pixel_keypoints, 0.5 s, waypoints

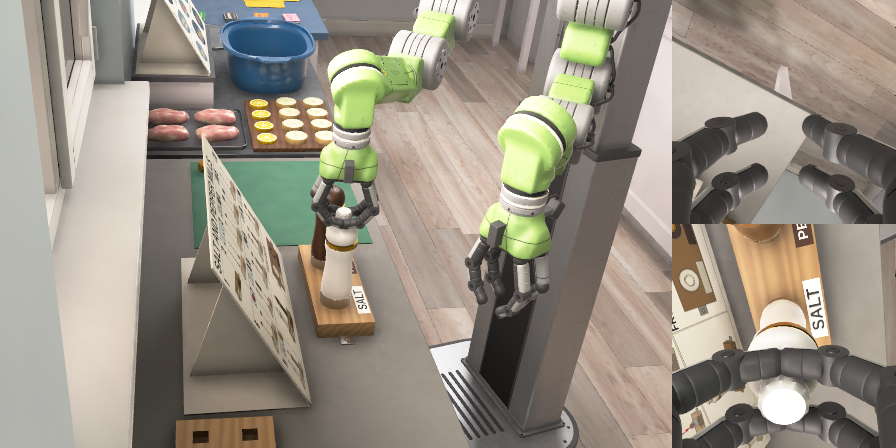R 12 -1 1359, -8 85 51, 100 7 2, 0, tips 18 -6 130, 18 4 130, -18 5 131, -18 -4 131. L 231 104 1143, -7 85 52, 60 45 -66, 21, tips 18 18 147, 18 -18 147, -18 -18 146, -18 18 147. Base. Camera 887, 8 -85 -51

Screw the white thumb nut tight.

R512401500504494506508502494t500507496i500489493m500488492r500512492 L679500500675621499651597501t500500500i500500499m500501500r500500500 B500500500
